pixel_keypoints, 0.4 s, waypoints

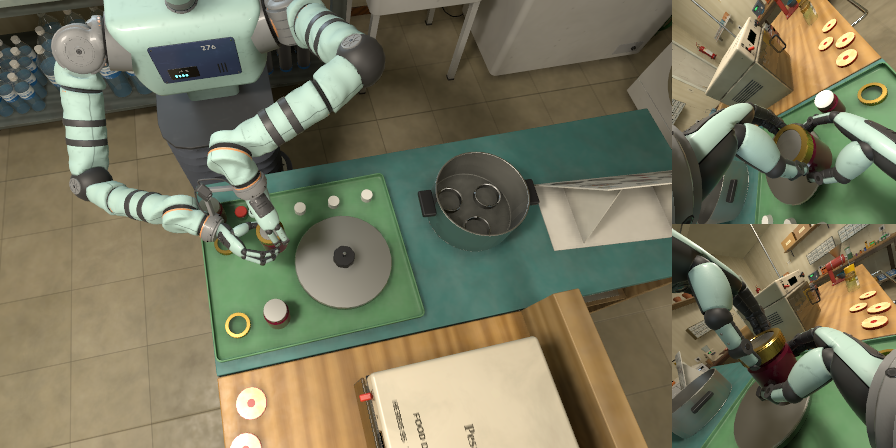R -142 31 988, 93 -16 33, 29 89 -37, 51, tips 13 7 104, 17 71 105, 3 72 105. L -139 14 946, 0 36 93, -63 -73 28, 51, tips 13 -7 105, 18 -71 105, 3 -71 105. Base. Camera 1085, 3 -39 -92

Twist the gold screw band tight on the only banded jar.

R380534500432502497438536502t503535492i499479497m500487498 L426474502436489502431526501t501474496i499517498m501509498 B500500500
